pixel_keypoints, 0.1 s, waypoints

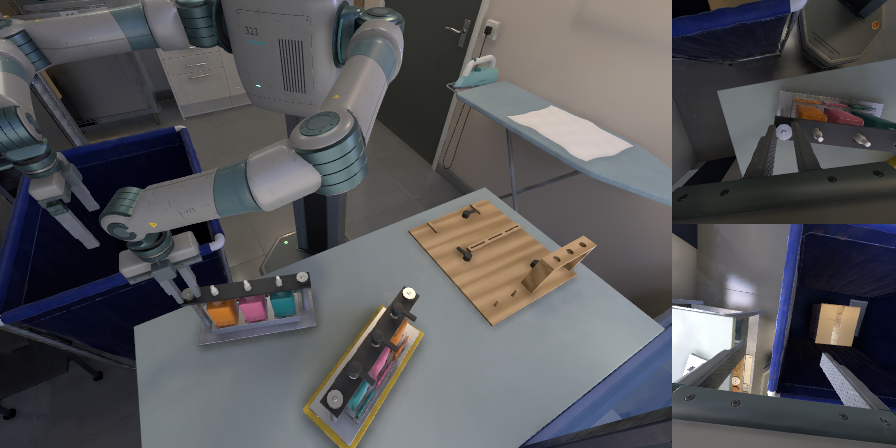R -604 -1 748, -1 67 74, -46 -66 59, 128. L -336 157 685, -1 67 74, 90 -31 30, 25. Base. Camera 789, 1 -67 -74

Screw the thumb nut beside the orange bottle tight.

R225443500256529500257470500 L331557499360596498343607500 B500500500
